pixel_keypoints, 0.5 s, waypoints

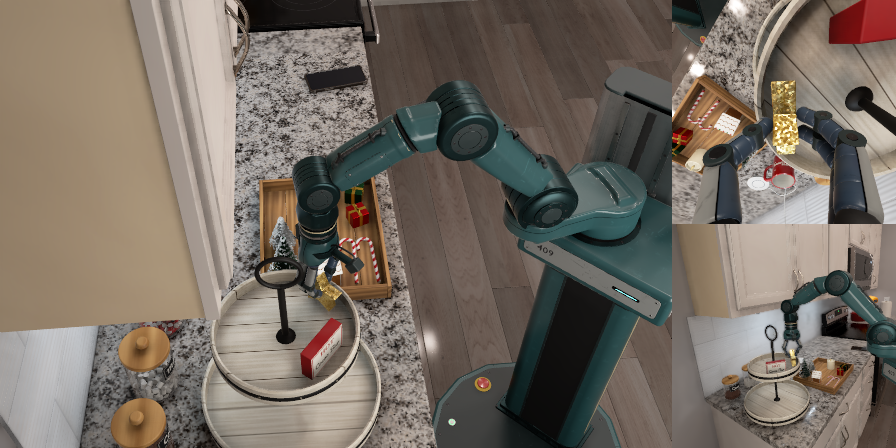R -26 98 1290, 2 69 72, -63 57 -52, 20, tips 0 -17 122, 10 18 123, -10 17 123. Camera 1280, -1 -68 -74

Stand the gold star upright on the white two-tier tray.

R496471474511527484482568468t500480500i500518500m500519500
